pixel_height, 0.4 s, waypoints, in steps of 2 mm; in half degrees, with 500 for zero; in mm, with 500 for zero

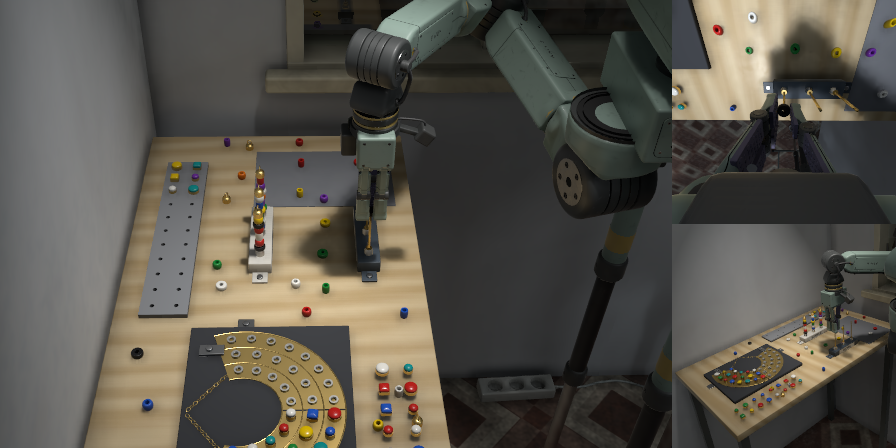R 66 810 992, 0 100 0, -3 0 100, 15. Camera 1731, 1 65 76, 100 -2 0

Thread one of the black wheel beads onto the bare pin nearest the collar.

R368230434500500501485
